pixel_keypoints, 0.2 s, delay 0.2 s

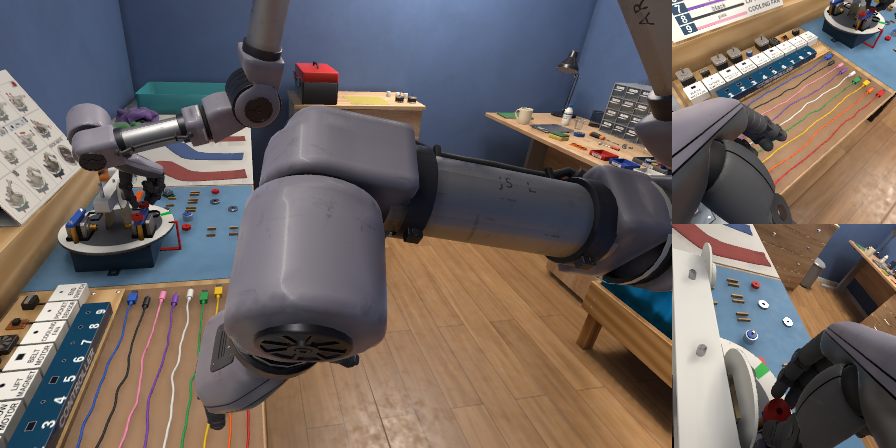R -454 -56 972, -13 87 47, 52 -35 78, 20, tips 14 28 124, 22 63 125, 5 63 125, -11 40 64, -27 38 57. L -46 130 393, 34 52 78, 94 -15 -30, 96, tips 15 12 123, 26 -105 124, 5 -106 125, -16 -106 122, -40 -102 103. Base. Camera 568, 5 -89 -46

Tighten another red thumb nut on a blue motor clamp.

R304392498307470495309457503t501498500i500498501m500499501r500500502l500500502 L381638501 B500500500
